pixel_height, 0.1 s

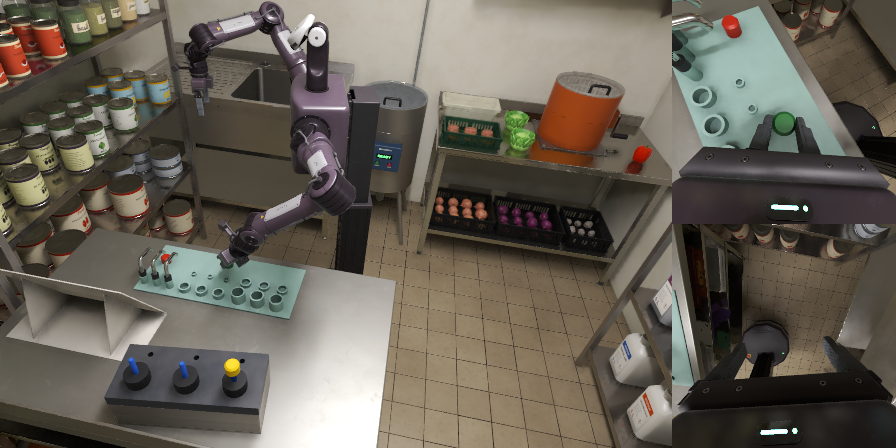R -473 755 1625, 0 100 0, -6 0 100, 110. L -299 1042 1060, -41 82 39, 68 0 73, 32. Base. Camera 1109, 4 63 78, 100 -6 0

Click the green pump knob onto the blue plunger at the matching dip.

R203105354 L220266088500482501490 B500500500
